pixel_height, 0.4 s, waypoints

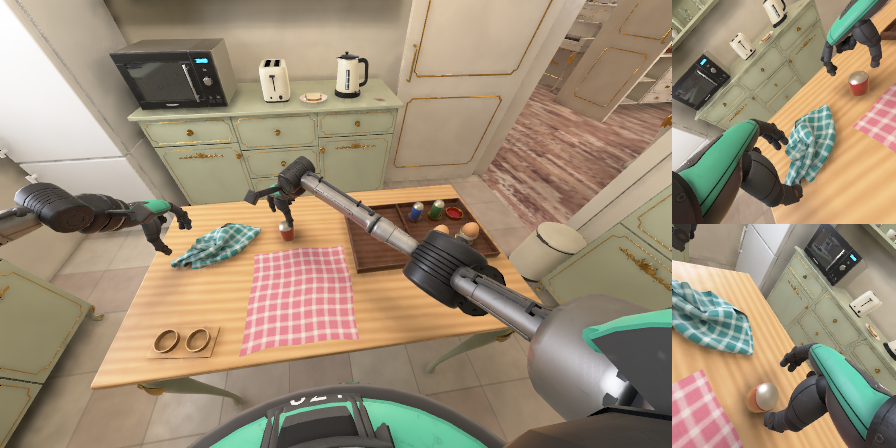R -157 476 471, 0 100 -1, -61 1 79, 72, tips 15 3 125, 24 90 125, 6 90 125, -10 40 66, -22 39 60. L -385 421 342, 1 100 0, -5 0 -100, 62, tips 15 -8 125, 24 -85 125, 7 -85 125, -10 -40 66, -21 -39 59. Base. Head -8 46. Camera 565, 0 74 68, 100 0 0

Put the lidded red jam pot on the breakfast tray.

R283217081501500501501t500499500i500500500m500500500r500500500l500500499 L175236144500500500499t500500500i500500500m500500500r500500499l500500499 B500500500
